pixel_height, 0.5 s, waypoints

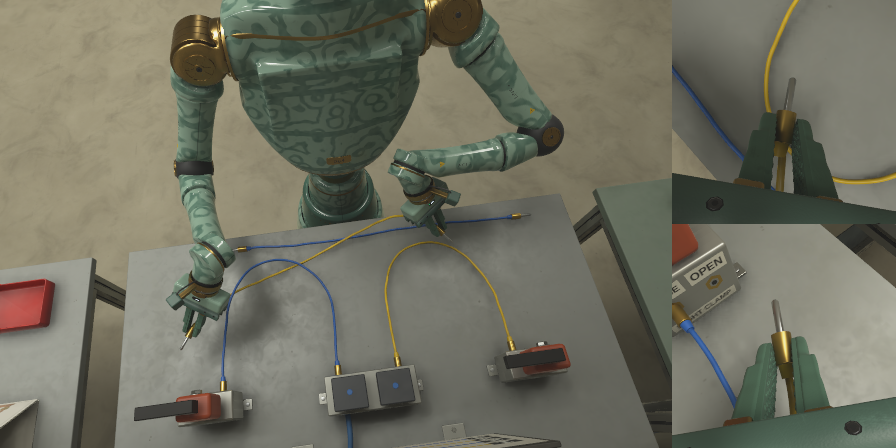R -369 964 182, -39 73 -56, -90 -17 40, 14. L 203 973 419, 41 86 -31, -72 10 -68, 15. Base. Camera 1083, -4 91 41, 100 5 0

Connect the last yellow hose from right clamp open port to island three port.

R188345112502458496487 L387291110482545508486 B500500500
